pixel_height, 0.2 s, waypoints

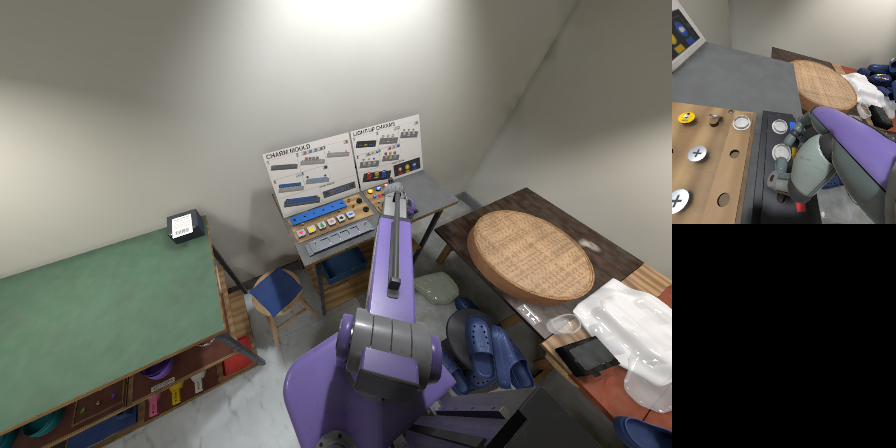R 310 789 736, -13 94 32, 99 12 6, 4, tips 18 30 104, 18 64 105, 7 34 80, -8 30 73, -17 31 65. Base. Head -31 50. Camera 814, 0 77 64, 100 0 0

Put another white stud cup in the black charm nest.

R399211020500500500497t500501499i500498499m500500501r500500499l501500500 E500500
